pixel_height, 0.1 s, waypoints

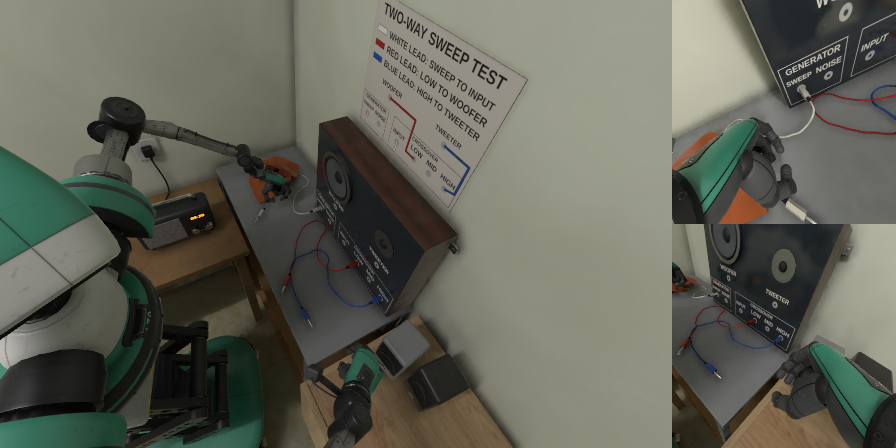R 93 789 194, -21 92 32, 66 -11 74, 19, tips 15 30 124, 21 64 125, 4 64 125, -12 65 122, -28 67 109. L -148 882 767, 0 95 -30, -85 -16 -50, 9, tips 17 -30 107, 18 -64 108, 7 -43 74, -10 -40 66, -21 -39 60. Base. Camera 948, 7 79 61, 100 -8 0

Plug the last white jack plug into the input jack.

R347358160500500500500t500499500i500500500m500499500r500501500l500500500 L271199062506535498501t501500500i500499500m500500500l500499499
